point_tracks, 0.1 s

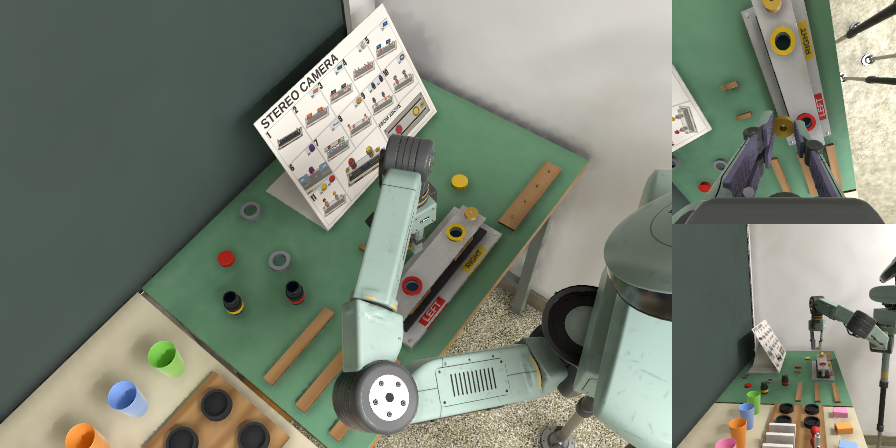R 140 27 1186, 11 52 85, 53 69 -49, 25. Base. Camera 2007, -11 -53 -84
0: (409.0, 202.1, 1.084)
1: (402.6, 229.0, 1.197)
2: (416.8, 246.0, 1.174)
base: (0.000, 0.000, 0.000)

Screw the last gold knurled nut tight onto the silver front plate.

0: (399.5, 222.8, 1.056)
1: (393.7, 251.9, 1.165)
2: (408.9, 263.8, 1.148)
